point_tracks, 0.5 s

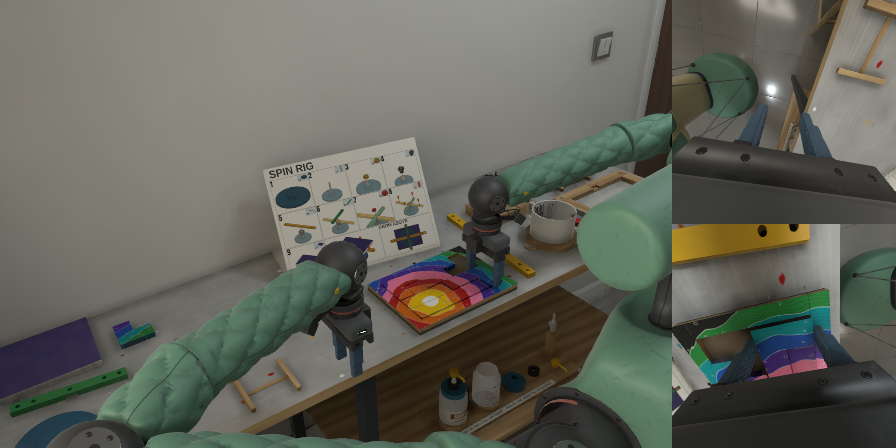R 356 117 1464, 7 87 50, 51 39 -76, 78. L 23 252 1119, 7 86 50, -50 -40 77, 45. Base. Camera 889, -7 -86 -50
0: (485.3, 228.8, 1.405)
1: (469.0, 262.7, 1.502)
2: (497.4, 281.2, 1.427)
10: (343.4, 308.0, 1.060)
11: (338.7, 350.0, 1.144)
12: (357.0, 370.1, 1.094)
base: (0.000, 0.000, 0.000)

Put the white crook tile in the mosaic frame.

0: (485.7, 229.4, 1.404)
1: (467.3, 261.8, 1.507)
2: (499.9, 283.3, 1.421)
10: (343.5, 308.0, 1.059)
11: (338.9, 350.1, 1.143)
12: (357.0, 370.0, 1.094)
